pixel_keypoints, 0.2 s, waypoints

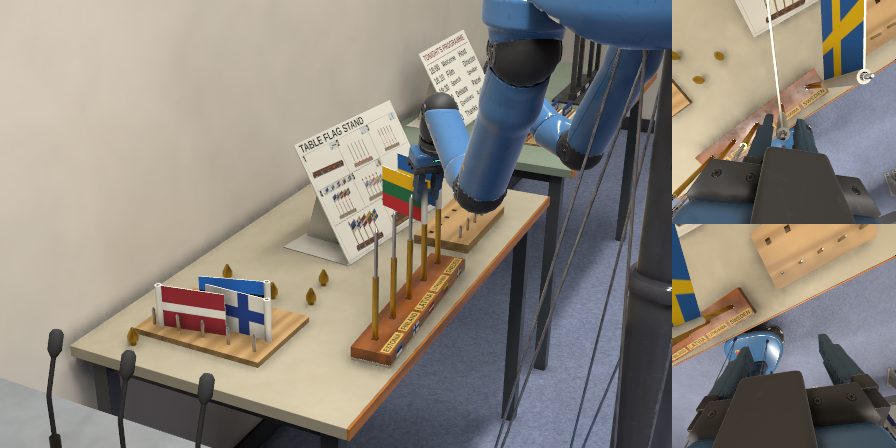R 386 -159 2428, 1 91 40, 69 -30 66, 94. L 205 -69 2276, -8 79 61, 95 -13 29, 31. Base. Camera 1865, -1 -92 -40

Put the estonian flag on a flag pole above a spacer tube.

R659331500 L595370495 B500500500
